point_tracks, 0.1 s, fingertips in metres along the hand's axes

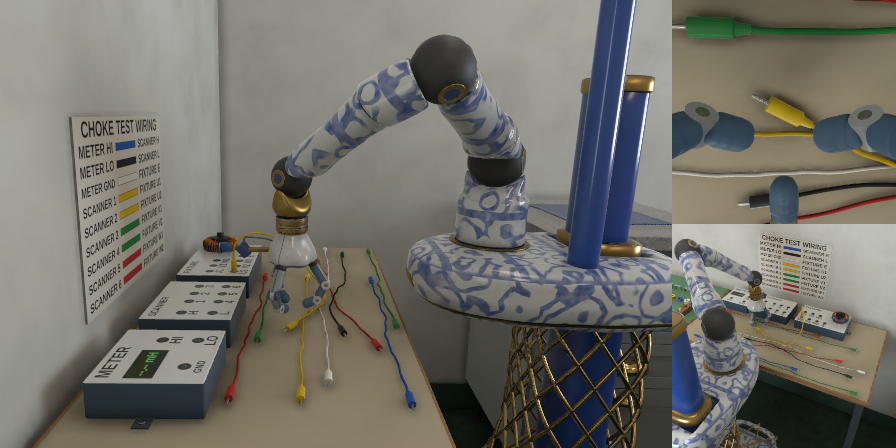R -84 159 974, -2 97 23, 44 -20 88, 38, tips 0 -27 133, 23 14 133, -24 14 133. Base. Camera 1210, 3 -98 -21
0: (291.0, 245.6, 0.947)
1: (283.1, 311.4, 0.948)
2: (298.6, 301.0, 0.999)
3 thumb: (0.000, -0.027, 0.133)
4 index: (0.023, 0.014, 0.133)
5 middle: (-0.024, 0.014, 0.133)
base: (0.000, 0.000, 0.000)

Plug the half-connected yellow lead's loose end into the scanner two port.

0: (292.2, 244.9, 0.953)
1: (284.6, 310.2, 0.955)
2: (300.0, 299.9, 1.006)
5 middle: (-0.023, 0.014, 0.132)
